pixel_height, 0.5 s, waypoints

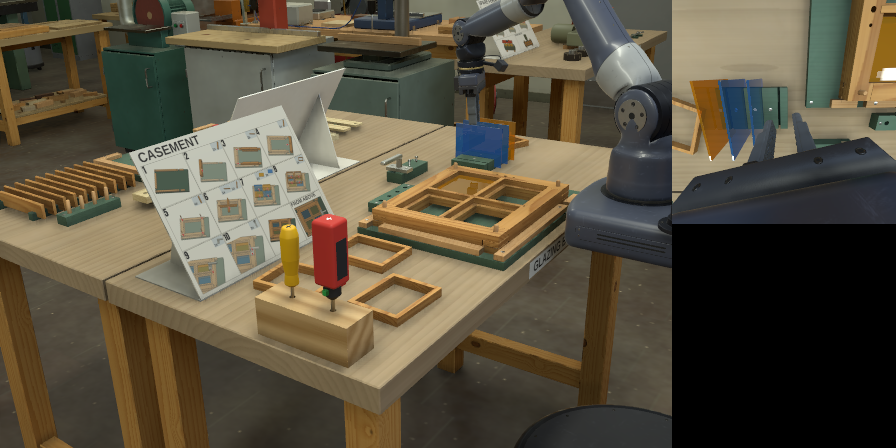R 341 495 1921, 7 100 -6, -36 -3 -93, 26. Base. Camera 642, -2 38 93, 100 4 0

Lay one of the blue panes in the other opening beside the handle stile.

R478113147508532507500 B500500500
